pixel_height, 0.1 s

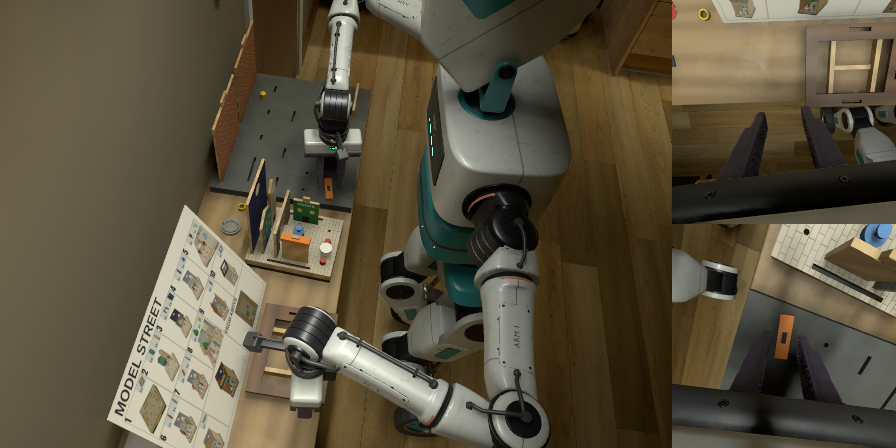R 53 1174 949, 0 100 0, -100 0 -7, 34. L 10 1049 365, 0 100 0, 3 0 100, 45. Base. Camera 1207, 5 82 57, 100 -6 0

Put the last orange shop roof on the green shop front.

R328182028500500500500 L305396158 B500500500
